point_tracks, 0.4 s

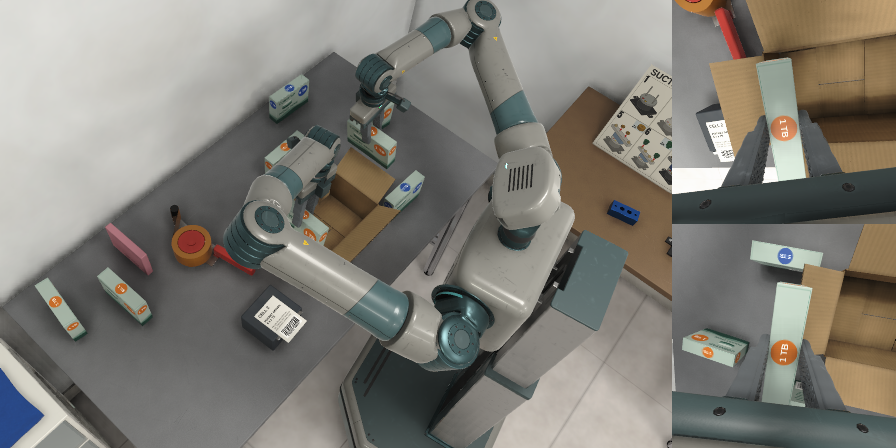R 96 -245 1657, 3 40 92, -65 70 -29, 35. L -84 -18 1564, -20 61 76, 62 -52 58, 35. Base. Camera 1574, 8 -51 -86
0: (371.9, 106.8, 1.547)
1: (377.1, 125.7, 1.665)
2: (364.2, 139.0, 1.649)
10: (309.8, 184.8, 1.472)
11: (308.8, 210.5, 1.580)
12: (294.8, 221.5, 1.548)
base: (0.000, 0.000, 0.000)

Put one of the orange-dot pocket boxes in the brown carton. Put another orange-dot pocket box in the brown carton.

0: (371.6, 106.7, 1.546)
1: (375.6, 126.7, 1.662)
2: (365.1, 137.7, 1.649)
10: (306.8, 209.8, 1.562)
11: (305.0, 233.3, 1.667)
12: (294.3, 242.2, 1.641)
